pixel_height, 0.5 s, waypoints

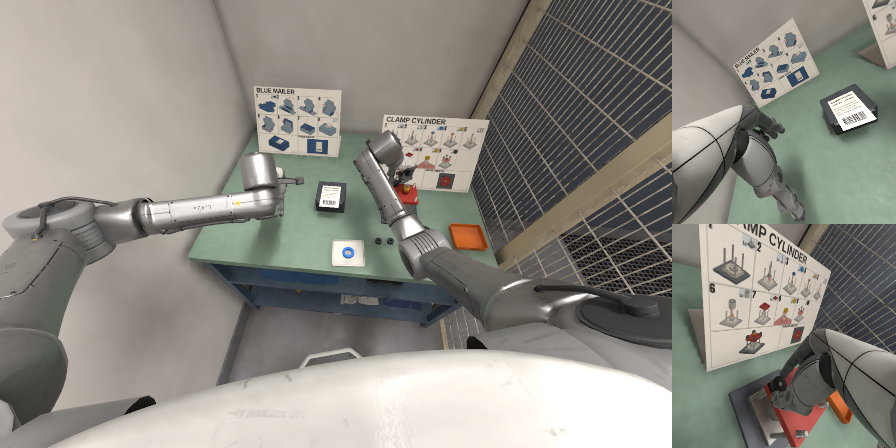R 236 615 641, 0 100 0, 87 0 48, 12, tips 15 30 135, 17 71 136, 7 47 80, -11 44 71. L -173 547 493, 0 100 0, 16 0 -99, 104, tips 9 10 133, 25 -112 135, 6 -113 135, -11 -113 131. Base. Camera 755, 0 82 58, 100 0 0

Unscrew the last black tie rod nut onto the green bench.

R395181138500441500488t502521493i504477492m500500496r500500497
